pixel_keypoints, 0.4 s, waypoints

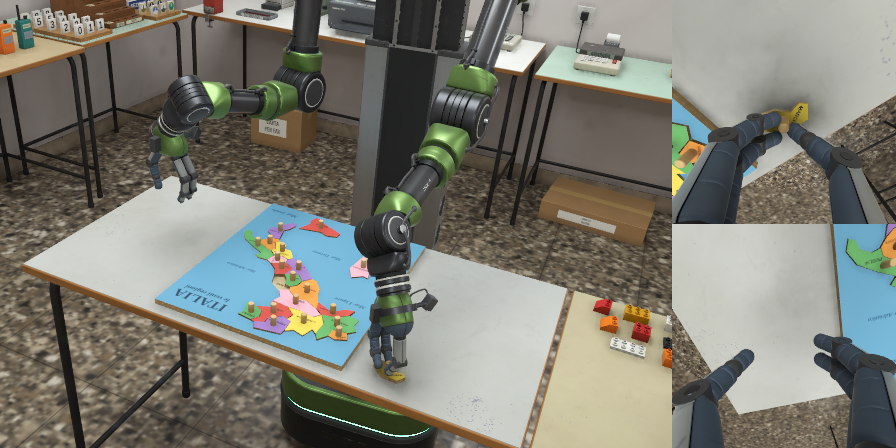R -365 -79 1507, -7 87 49, 82 33 -47, 66, tips 0 -42 146, 12 40 147, -12 41 147. L 90 246 1205, -7 87 49, 36 48 -80, 5, tips 0 12 146, 12 -12 147, -12 -9 147. Base. Camera 828, 6 -87 -49

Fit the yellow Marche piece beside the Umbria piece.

R333371500322436501351455499t500501500i500500500m500500500 L557620498552707499547697496t500496498i500503499m500501499
